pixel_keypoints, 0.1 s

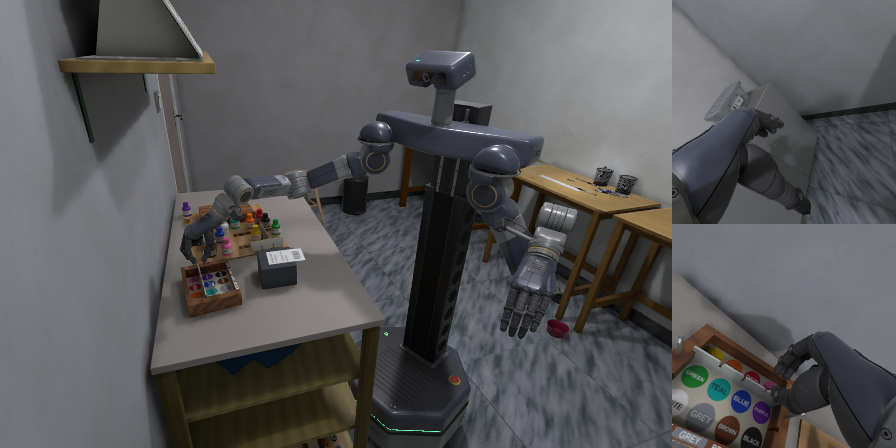R -410 102 1086, -14 92 37, -88 6 -47, 14, tips 15 32 124, 24 61 125, 7 61 125, -10 39 64, -21 39 58. L 378 200 778, -15 95 28, 57 -15 81, 96, tips 15 12 123, 21 -106 124, 4 -106 125, -13 -107 122, -28 -104 102. Base. Camera 680, 3 -90 -44

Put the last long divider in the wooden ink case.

R362475527370528528355530525t500499500i500501500m500501500r500501501l500500501 L691561501679624500669652500 B500500500
